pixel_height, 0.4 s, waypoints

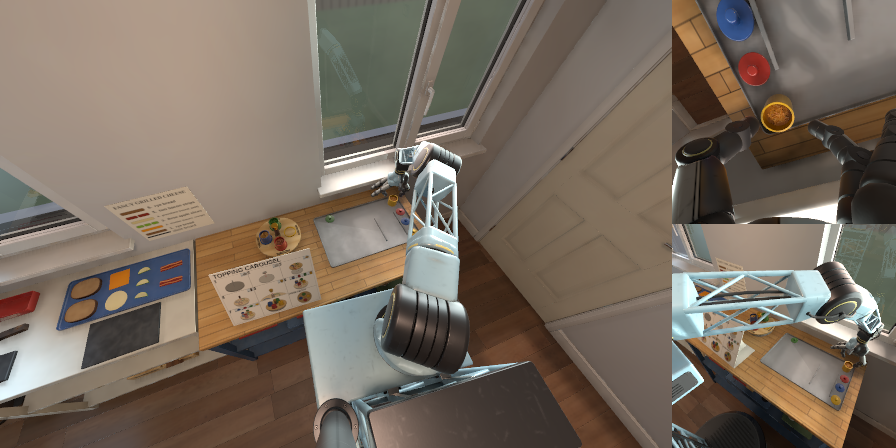R 344 1067 942, 0 100 -1, -100 0 6, 65, tips 0 -45 176, 30 125 157, 0 43 178, -30 124 157. Base. Camera 1168, 0 83 56, 100 0 0

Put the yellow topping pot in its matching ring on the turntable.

R394192100501500499499t500500500i500500500m500501500r500500500 B500500500
